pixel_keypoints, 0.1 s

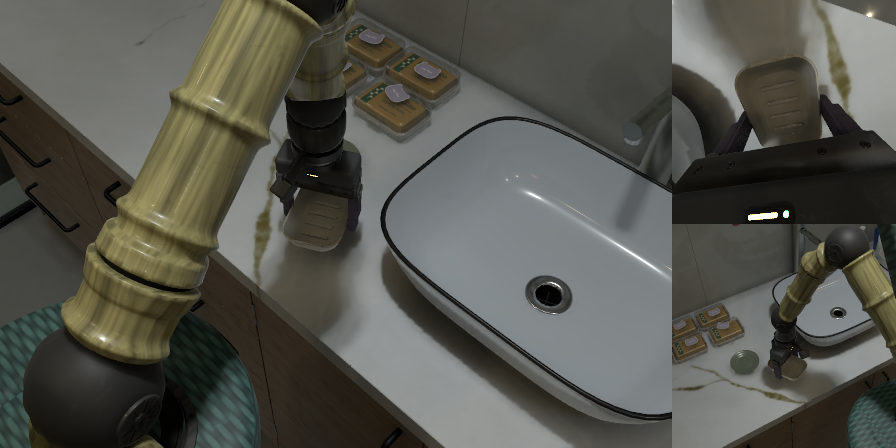R -22 -15 1081, 1 64 76, -95 -23 21, 89. Camera 880, -1 -64 -77

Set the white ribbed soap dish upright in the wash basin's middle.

R478354459513459463449435463
